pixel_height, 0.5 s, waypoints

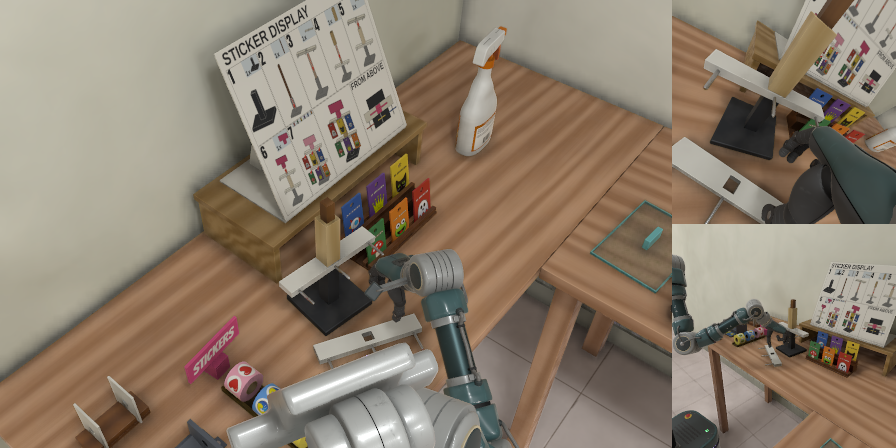R 91 1118 881, -5 100 2, -39 -4 92, 62, tips 15 8 124, 24 86 125, 7 85 126, -10 40 66, -21 39 60. Base. Camera 1209, 0 72 70, 100 1 0

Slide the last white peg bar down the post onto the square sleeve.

R391315057500505500500t500500500i500500500m500500500r500501499l500500500 B500500500
